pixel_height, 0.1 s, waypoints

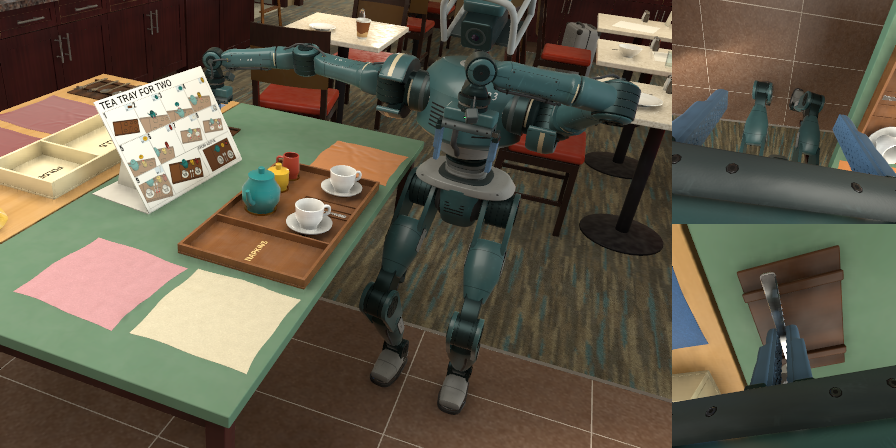R -342 767 1987, 0 100 -1, 96 0 -27, 7. L 331 551 1306, 0 100 0, -90 0 44, 110. Base. Camera 810, 4 49 87, 100 -8 0

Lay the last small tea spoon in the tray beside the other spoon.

R217111078500500500498 L461159259 B500500500
